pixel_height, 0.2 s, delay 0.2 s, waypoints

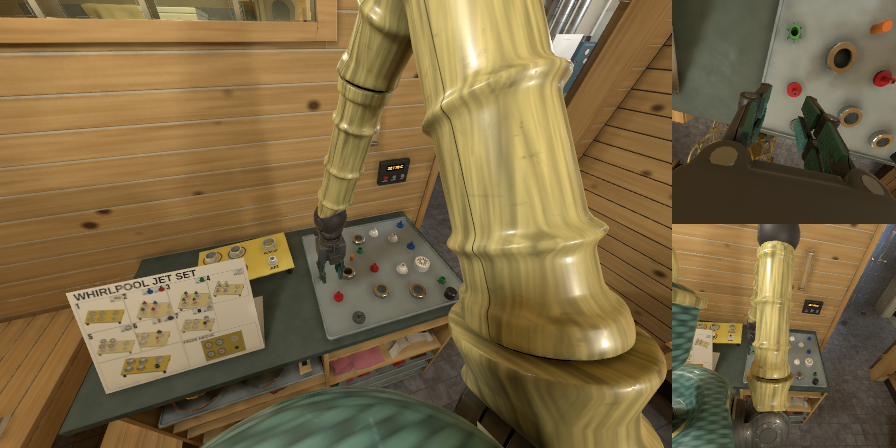R -17 592 461, -1 100 0, 96 1 30, 42. Base. Head -22 40. Camera 753, 0 64 77, 100 0 0

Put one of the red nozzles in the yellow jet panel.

R337284093500501500499 E501500
